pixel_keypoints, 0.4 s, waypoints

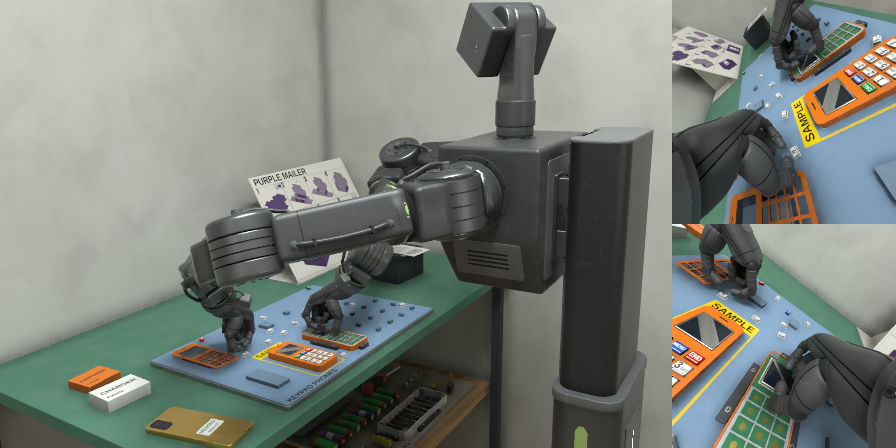R -28 221 1364, -5 99 11, -81 -10 58, 9, tips 15 24 87, 15 56 88, 6 37 61, -8 34 54, -18 33 50. L -181 242 1292, 1 99 17, -36 16 -92, 5, tips 15 -27 90, 15 -52 92, 5 -37 62, -8 -34 56, -18 -33 50. Base. Camera 545, -3 -97 -23

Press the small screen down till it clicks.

R487570500492661498478656501t499496503i499503503m500500500r500500501l501500501 L402596501399691499408684503t500501500i500500500m500500500r500500499l500500499 B500500500
